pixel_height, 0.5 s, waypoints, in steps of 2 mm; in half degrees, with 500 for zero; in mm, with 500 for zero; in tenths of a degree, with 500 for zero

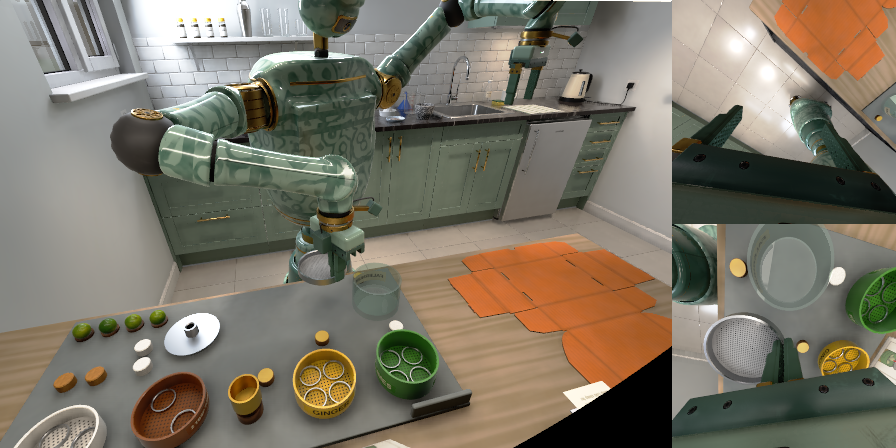R -5 412 491, 1 100 0, 64 -1 -77, 3. L 497 134 885, 0 100 0, -76 0 -64, 110. Base. Camera 1366, -1 51 86, 100 2 0

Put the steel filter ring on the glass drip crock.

R375270482500500500497 L519096616 B500500500
